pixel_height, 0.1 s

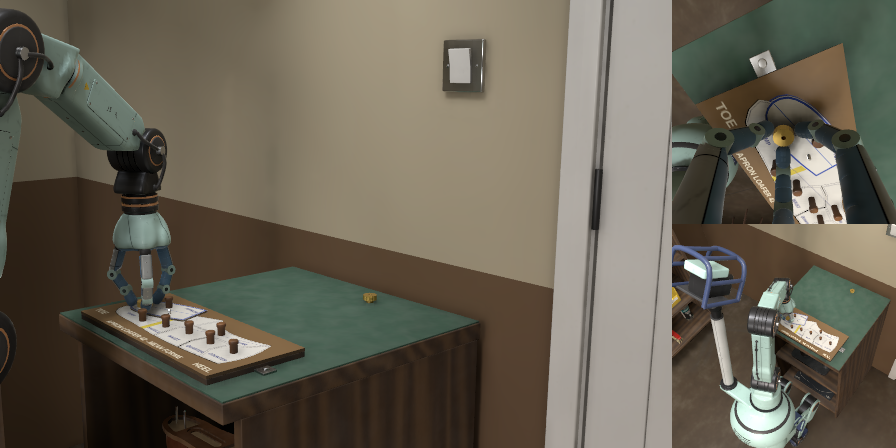R -322 379 1307, 1 100 0, 99 -1 -17, 29, tips 0 -22 146, 19 12 146, -20 10 146. Base. Camera 414, 0 19 98, 100 0 0

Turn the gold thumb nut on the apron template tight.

R144296038500497500501t500499500i501500500m499501500 B500500500
